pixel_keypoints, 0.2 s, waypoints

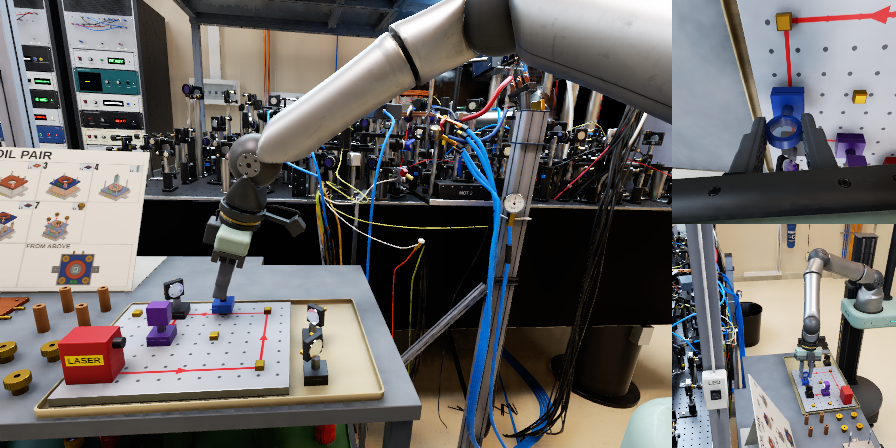R -192 102 577, -34 87 35, 11 41 -91, 31. Camera 334, 4 -96 -27

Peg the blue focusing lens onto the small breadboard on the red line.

R403501502387587479386598527
